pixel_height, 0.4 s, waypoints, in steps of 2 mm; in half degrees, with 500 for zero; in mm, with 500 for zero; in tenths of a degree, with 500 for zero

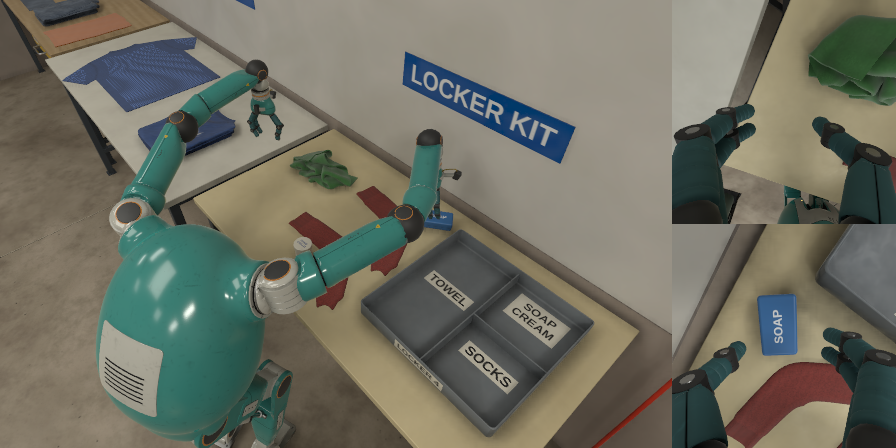R 283 960 1014, 19 98 -4, -24 0 -97, 84, tips 0 -51 145, 12 50 146, -12 50 146. L -272 890 1324, 0 100 0, 90 0 -44, 63, tips 0 40 146, 12 -40 147, -12 -40 147. Base. Camera 1856, -2 72 70, 100 3 0

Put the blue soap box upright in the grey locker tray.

R437218412500500500501t500500500i500501500m500501500 L267133483500500500501t500500500i500500500m500500500
